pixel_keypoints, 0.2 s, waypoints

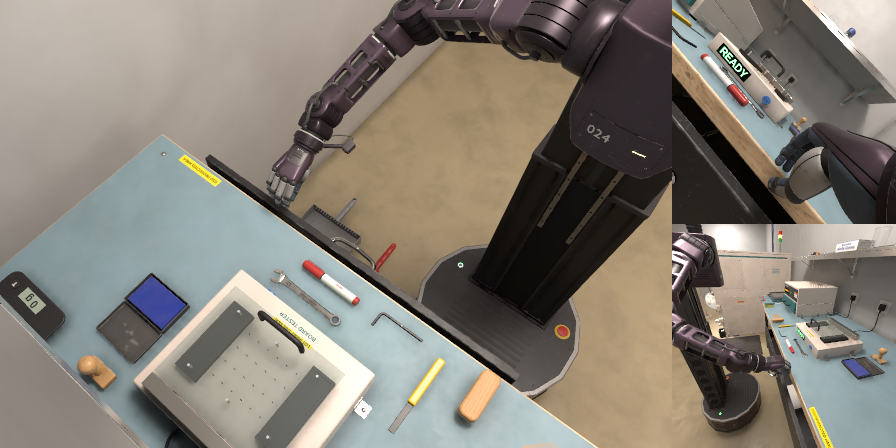R -101 -51 1122, -26 74 62, -44 48 -76, 15, tips 13 26 104, 17 53 105, 3 54 105, -10 53 102, -23 55 92. Camera 1867, -2 -49 -87

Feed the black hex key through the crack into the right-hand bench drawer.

R465381483458445487448458482t500500500i500500500m500500500r500500500l500500500
